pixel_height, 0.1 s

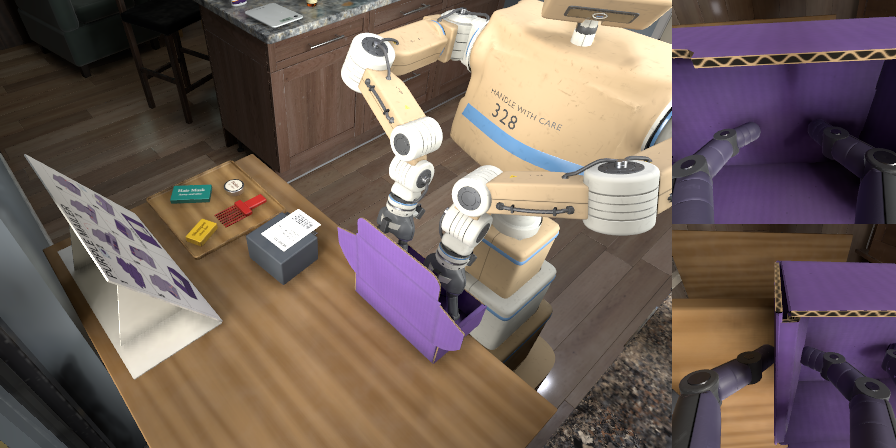R 108 801 665, -18 95 -25, 64 -8 -77, 16, tips 0 -14 144, 0 19 145. L 189 811 550, -19 97 -15, 63 0 -77, 39, tips 0 28 146, 0 -28 146. Base. Camera 830, 0 71 71, 100 -1 0

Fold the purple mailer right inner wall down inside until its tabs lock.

R381266027500500500485t500517492i500469485 L425315011500500499516t500504501i500488503 B500500500
